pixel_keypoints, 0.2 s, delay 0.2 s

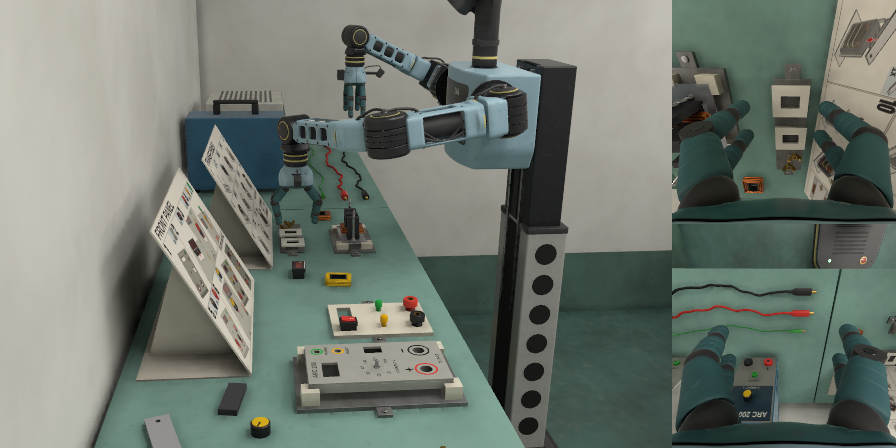R 56 -351 2255, -1 95 31, 11 31 -95, 112, tips 19 -66 131, 19 66 131, -19 66 131, -19 -66 131. L -98 -18 1820, 0 95 32, -100 3 -9, 71, tips 19 44 131, 19 -43 131, -19 -43 131, -19 44 131. Base. Camera 635, 1 -95 -31

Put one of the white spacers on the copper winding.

R518270500 L456434504437504504476503504i500499500m500499500r500501500 B500500500
